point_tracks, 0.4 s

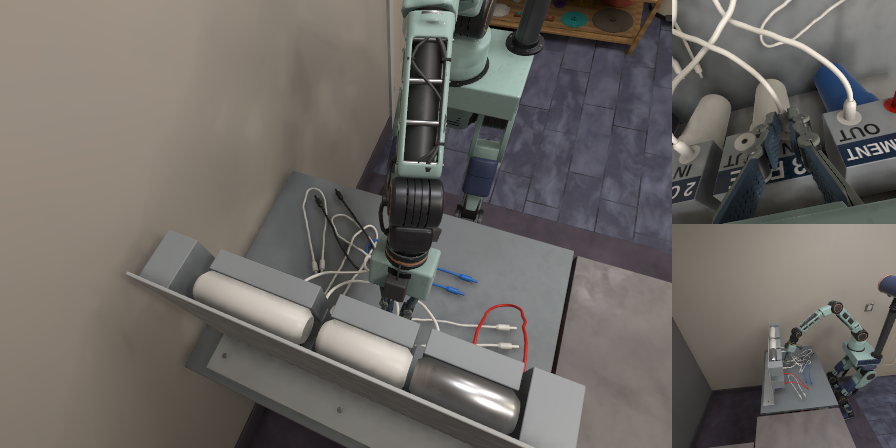R 105 178 725, 0 74 67, 92 27 -30, 13. Base. Camera 948, -14 -47 -87
0: (400.6, 278.9, 0.644)
1: (384.6, 318.7, 0.730)
2: (401.8, 324.9, 0.720)
base: (0.000, 0.000, 0.000)

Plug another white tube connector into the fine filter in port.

0: (395.1, 292.5, 0.636)
1: (382.6, 332.9, 0.719)
2: (393.3, 336.9, 0.713)
